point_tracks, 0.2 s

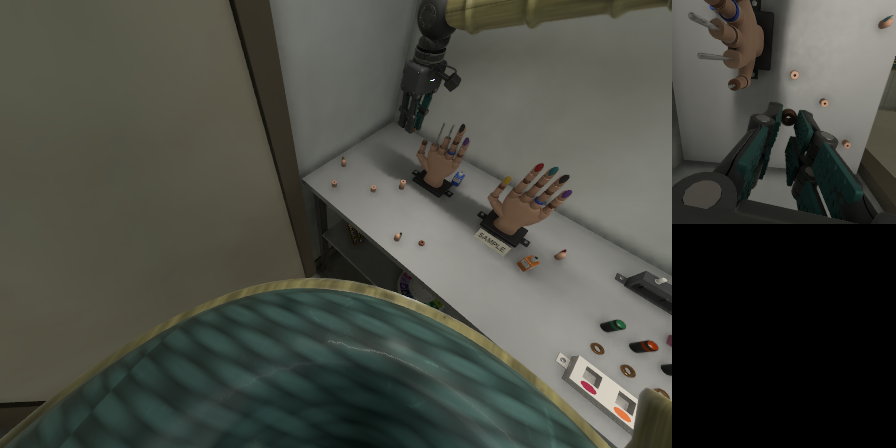R 202 -279 658, 0 56 83, -85 44 -30, 16. Camera 1366, 0 -56 -83
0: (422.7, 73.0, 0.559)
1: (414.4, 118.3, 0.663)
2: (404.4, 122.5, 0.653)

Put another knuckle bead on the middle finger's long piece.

0: (447.9, 58.4, 0.534)
1: (432.8, 108.9, 0.636)
2: (427.7, 111.5, 0.629)
